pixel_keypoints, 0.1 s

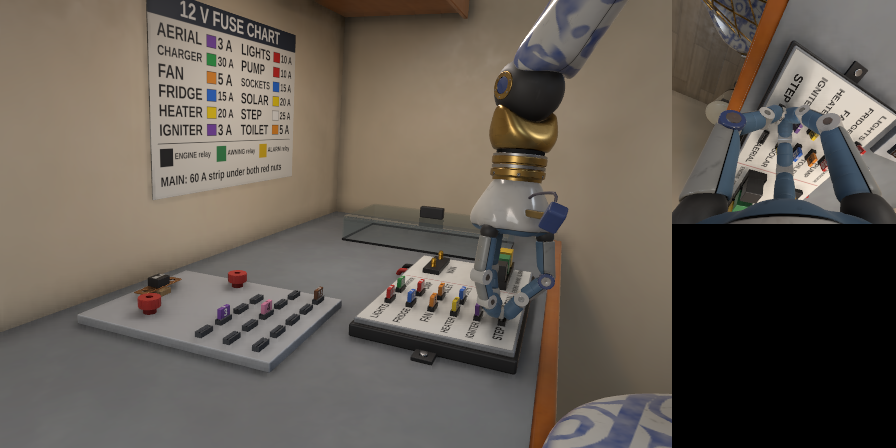R 193 97 584, -10 99 10, -91 -13 40, 0, tips 0 -10 144, 5 5 144, -5 4 143. Base. Camera 254, 5 -98 -21

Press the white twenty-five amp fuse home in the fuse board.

R675464490691624477634608508t500532474i465478459m534478460
